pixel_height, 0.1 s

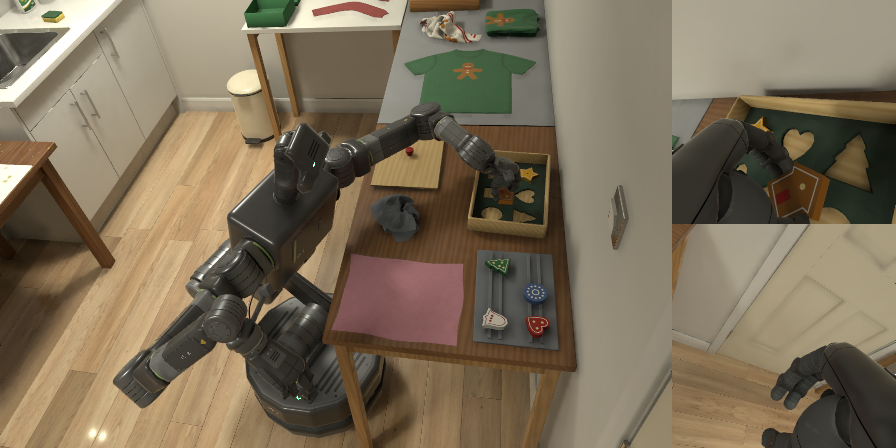R -229 1042 558, 0 100 0, 87 0 -49, 25, tips 15 26 125, 24 67 126, 6 67 125, -10 40 66, -21 39 59. L 334 1148 1172, 0 100 0, -84 0 -54, 39, tips 15 -18 125, 23 -72 126, 6 -73 125, -11 -43 56, -22 -42 51. Base. Camera 1232, -10 72 69, 99 14 0

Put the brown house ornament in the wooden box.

R294382189500500500501t500501499i500500500m500500501r500500500l500500500 L500186084500472501485t501486498i499507499m499507498r500500500l500500500 B500500500
